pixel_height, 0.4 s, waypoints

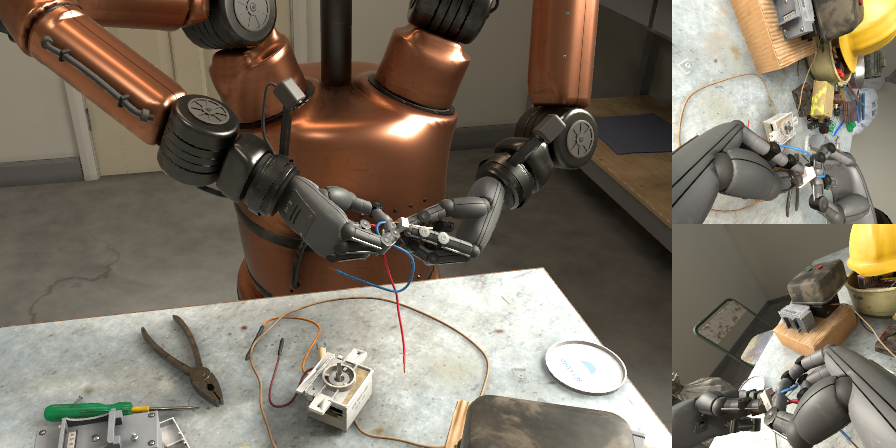R 58 363 598, 89 33 32, 24 26 -94, 0, tips 14 32 89, 17 43 90, 6 38 53, -8 36 46. L 76 370 608, -95 -16 -26, -3 -81 59, 0, tips 12 -35 105, 19 -41 105, 5 -44 105, -8 -36 47. Camera 519, 0 51 86, 100 0 0

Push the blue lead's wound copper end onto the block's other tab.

R398227155500499500500t501509496i501492495m500500500r500500500 L410227149500501500500t507489497i500500500m499507497r500500500
